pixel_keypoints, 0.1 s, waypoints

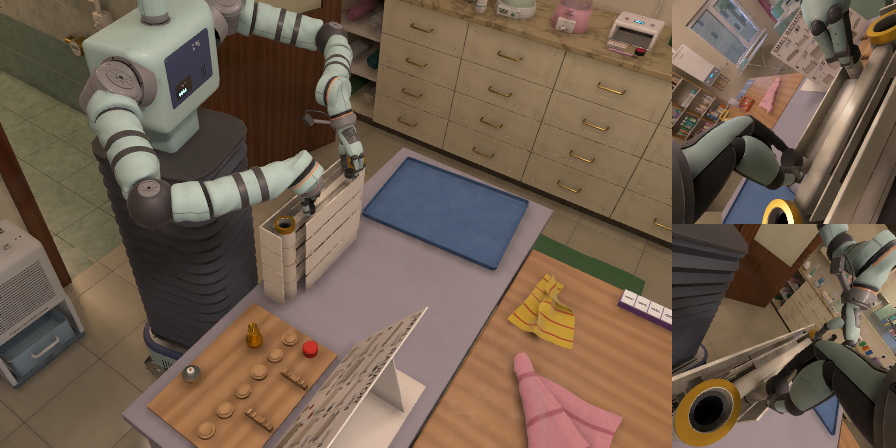R -62 -39 1291, -5 73 68, 29 -65 71, 13, tips 10 20 105, 13 55 105, 5 37 59. L 35 -132 1394, -4 71 70, -60 -58 55, 12, tips 14 -22 105, 13 -57 105, 5 -36 60. Base. Camera 1968, 4 -72 -69

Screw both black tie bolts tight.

R472412500468476505475470495t505513497i501491498m500500499 L516361501512417499514424501t500489497i501512497m500500498 B500500500
